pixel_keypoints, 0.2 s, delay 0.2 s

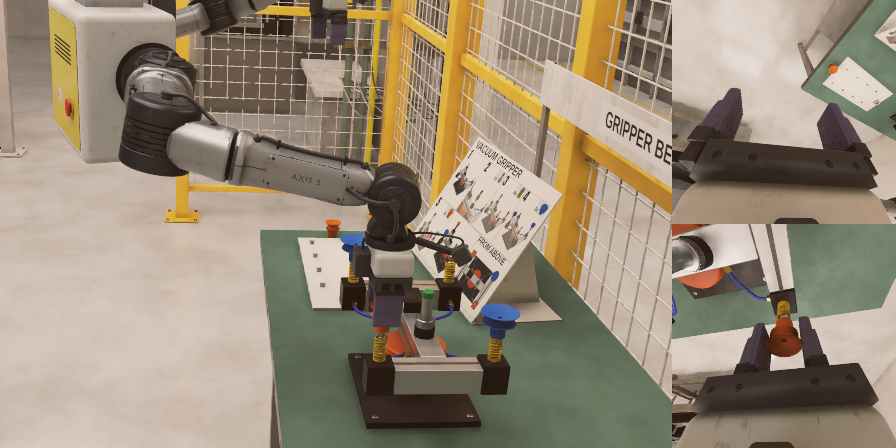R 68 122 1241, -6 94 34, 11 35 -93, 36. L -20 -465 2188, -6 94 34, 45 33 -83, 94. Camera 740, 6 -94 -34

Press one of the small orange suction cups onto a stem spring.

R552520504544633490546642517 L494148500
